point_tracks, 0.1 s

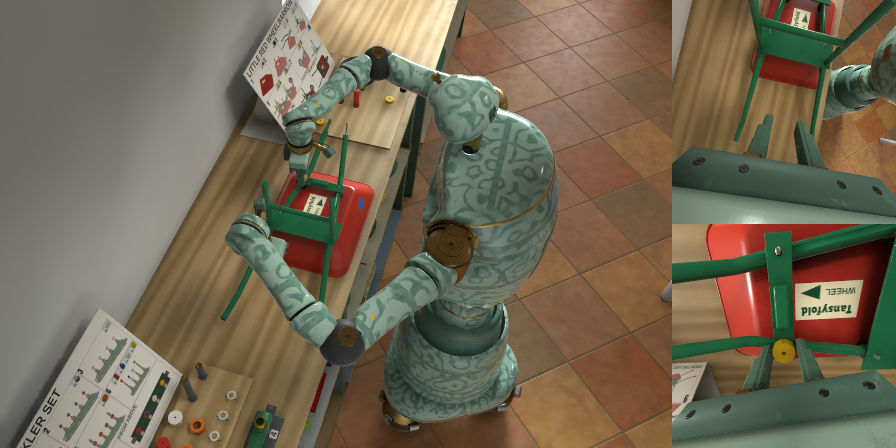R -95 -134 1885, 0 59 80, -12 80 -59, 33. L -154 69 1571, 13 22 97, 95 25 -18, 30. Base. Camera 2391, 0 -59 -80
0: (299.4, 146.1, 1.788)
1: (302.7, 168.3, 1.901)
2: (299.8, 182.5, 1.869)
10: (257.0, 242.7, 1.455)
11: (279.4, 255.1, 1.566)
12: (259.4, 249.6, 1.576)
base: (0.000, 0.000, 0.000)

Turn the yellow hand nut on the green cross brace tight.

0: (299.2, 146.0, 1.788)
1: (302.3, 172.7, 1.890)
2: (299.8, 177.8, 1.879)
10: (256.9, 242.7, 1.455)
11: (279.4, 255.1, 1.567)
12: (259.3, 249.6, 1.576)
